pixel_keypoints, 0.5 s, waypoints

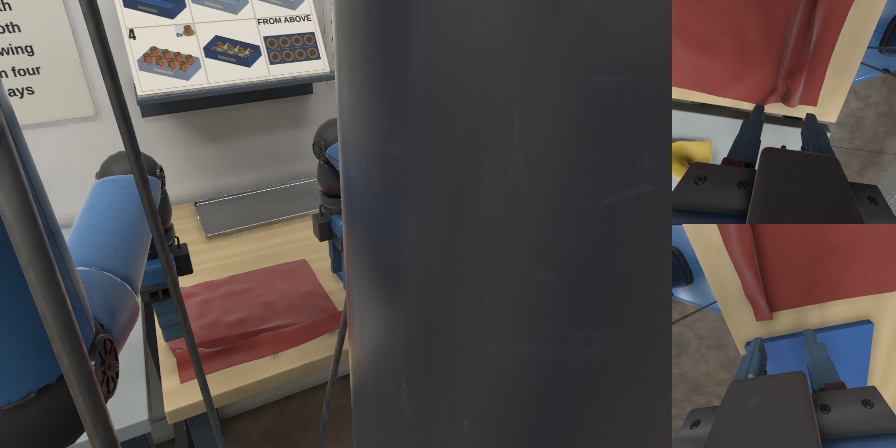R 16 82 750, 5 88 47, -38 -42 83, 43. L -243 142 663, 5 88 47, 38 42 -82, 43. Base. Camera 500, -5 -88 -47

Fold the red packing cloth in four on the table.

R486484540498590538485562536 L317540558337656555334619552
